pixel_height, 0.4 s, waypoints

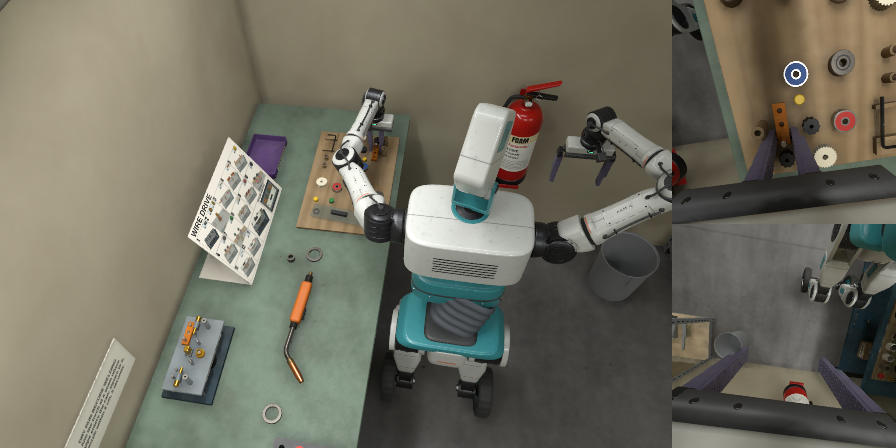R 662 1381 1109, 0 100 0, -98 0 19, 128. L 42 1574 1464, 0 100 0, -98 0 20, 27. Base. Camera 1600, -6 82 57, 100 7 0

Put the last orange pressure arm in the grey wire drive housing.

R574178219 L375145035500500500473 B500500500
